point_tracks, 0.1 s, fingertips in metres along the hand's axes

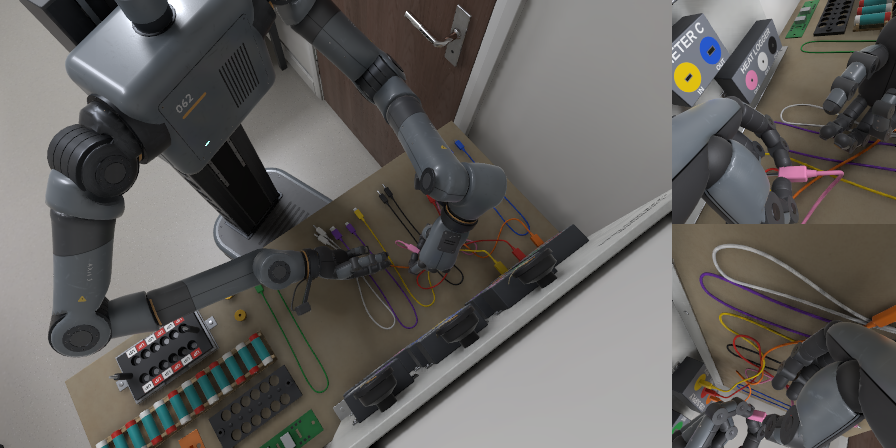R 93 75 834, 94 -26 -21, 27 20 94, 25, tips 17 26 123, 25 67 125, 6 67 124, -13 40 67. L 171 61 834, -14 15 98, 22 -96 18, 0, tips 16 -34 107, 25 -55 109, 6 -45 63, -14 -43 56. Base. Camera 911, -8 -33 -94
0: (325.9, 272.2, 0.859)
1: (378.0, 257.6, 0.813)
2: (381.4, 260.1, 0.855)
3 thumb: (0.017, 0.026, 0.123)
4 index: (0.025, 0.067, 0.125)
5 middle: (0.006, 0.067, 0.124)
6 ring: (-0.013, 0.040, 0.067)
10: (439.6, 247.1, 0.716)
11: (417.7, 247.6, 0.835)
12: (415.9, 257.0, 0.832)
13 thumb: (0.016, -0.034, 0.107)
14 index: (0.025, -0.055, 0.109)
15 middle: (0.006, -0.045, 0.063)
16 ring: (-0.014, -0.043, 0.056)
base: (0.000, 0.000, 0.000)

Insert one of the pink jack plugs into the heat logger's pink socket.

0: (328.4, 271.3, 0.860)
1: (380.6, 256.6, 0.813)
2: (384.0, 259.2, 0.855)
10: (439.6, 247.0, 0.716)
11: (417.7, 247.5, 0.835)
12: (415.9, 256.9, 0.832)
13 thumb: (0.019, -0.043, 0.103)
14 index: (0.024, -0.047, 0.103)
16 ring: (-0.013, -0.043, 0.056)
